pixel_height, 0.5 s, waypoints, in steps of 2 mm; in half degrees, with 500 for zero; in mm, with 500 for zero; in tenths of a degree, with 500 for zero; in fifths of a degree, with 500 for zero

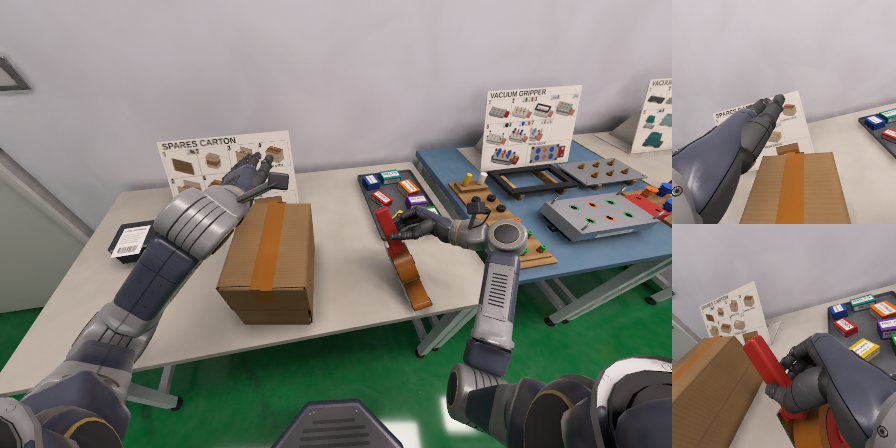R 145 460 398, -87 48 -9, -11 -1 99, 14, tips 24 30 124, 20 62 126, 3 55 123, -12 58 120, -27 55 109. L -141 341 394, 26 85 47, 37 36 -86, 30, tips 56 -104 74, 27 -143 97, 4 -153 102, -18 -145 98, -40 -123 85. Base. Head -3 47. Camera 1408, 0 73 68, 100 0 0

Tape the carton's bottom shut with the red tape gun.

R372252442505492457487t498529489i500481493m502489492r499500500l500500500 L270197533502499458501i500501500m500500500r500500500l500500501 B500500500
